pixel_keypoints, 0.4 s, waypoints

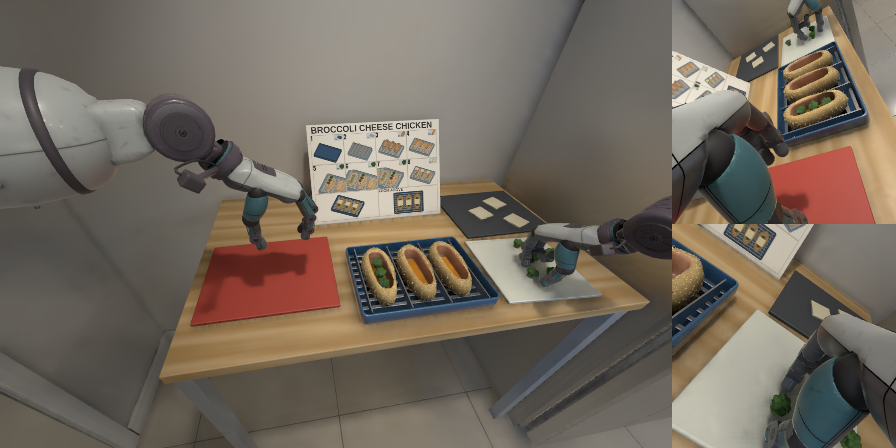R 485 111 627, 0 79 61, -15 -61 78, 23, tips 21 28 153, 22 88 155, 9 55 93. L -106 23 519, -1 79 61, -90 25 -34, 67, tips 22 -14 153, 30 -101 155, 6 -102 155. Base. Camera 1367, 0 -79 -61

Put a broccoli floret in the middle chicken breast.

R723511502702576507691559497t501505500i501494500m500500499 L439436500423526498468506502t500500500i500500500m500499500 B500500500
